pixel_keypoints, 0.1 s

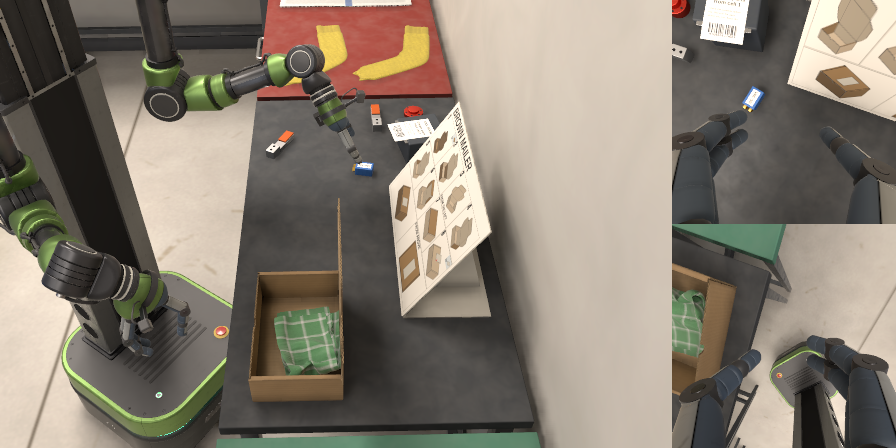R -316 208 1205, 17 74 66, -89 40 -21, 50, tips 0 -34 146, 12 33 147, -12 32 146. L 38 -190 1588, 39 56 73, 25 69 -68, 79, tips 0 49 145, 12 -48 147, -12 -48 147. Base. Camera 1151, -1 -70 -71

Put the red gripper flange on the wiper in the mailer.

R304602500346654501309681500t500500500i500500500m500500500 L511304540536372538522334539t500500500i500500500m500500500 B500500500
